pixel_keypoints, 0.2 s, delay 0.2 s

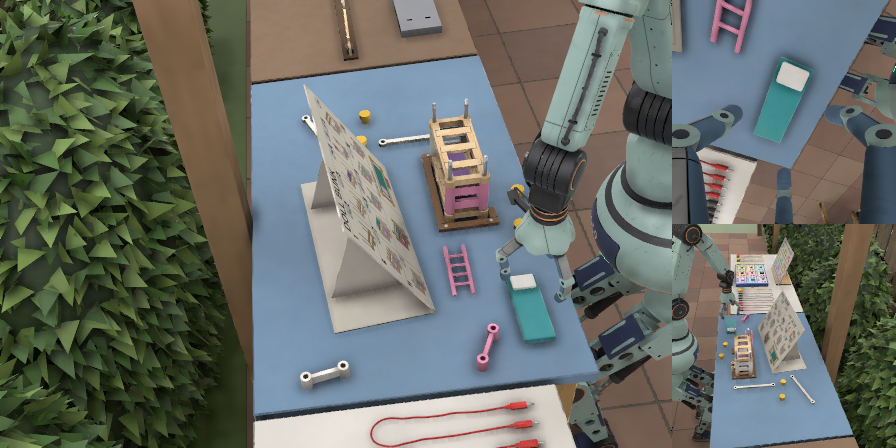R 355 86 1352, 9 69 72, 99 -2 -11, 96, tips 0 -56 147, 48 28 146, -48 28 146. Base. Camera 1164, -10 -70 -71

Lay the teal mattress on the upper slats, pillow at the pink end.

R709538523668613516735599525t500500500i500500500m500500500 B500500500
